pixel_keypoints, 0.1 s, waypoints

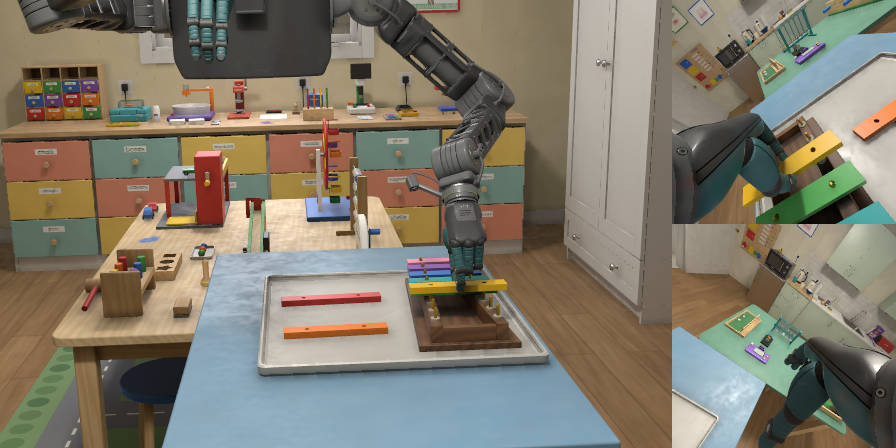R -169 -251 1268, 2 97 24, 6 24 -97, 96, tips 15 -12 123, 21 106 124, 4 106 125, -13 107 122. L 213 101 1519, 3 97 23, -6 -23 97, 12, tips 15 -27 124, 15 -63 126, 6 -45 63, -10 -42 56. Camera 555, -2 -97 -24

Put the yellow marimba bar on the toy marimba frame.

R379126500 L621493501619590498621595505t501488497i502513496m500500500r500500500
